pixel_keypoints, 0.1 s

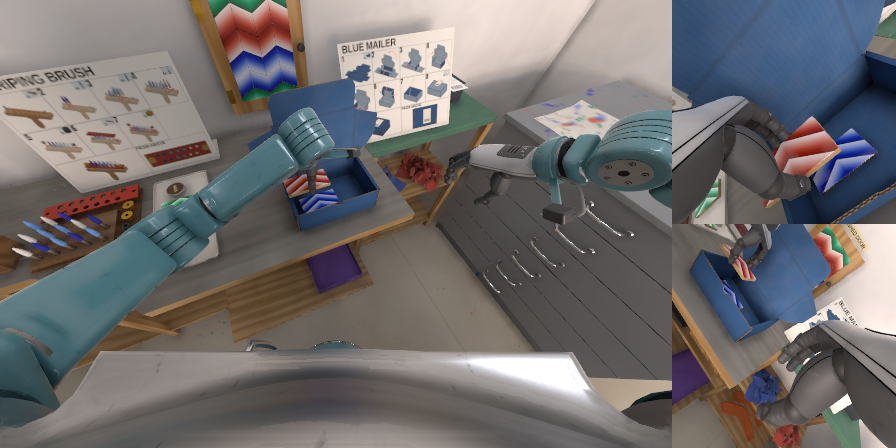R 268 -73 465, 1 38 93, -64 -71 29, 56, tips 15 11 124, 22 82 126, 4 82 125. L -73 -113 572, -1 55 84, 38 77 -50, 50, tips 16 -14 124, 21 -79 125, 4 -79 125. Base. Head 0 57. Camera 540, 0 -54 -84

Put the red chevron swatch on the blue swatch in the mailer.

R667386499642464500613428500t500501500i500500500m500500500 L477372549484441549477420534t501483498i500511499m500506499 B500500500 E500500
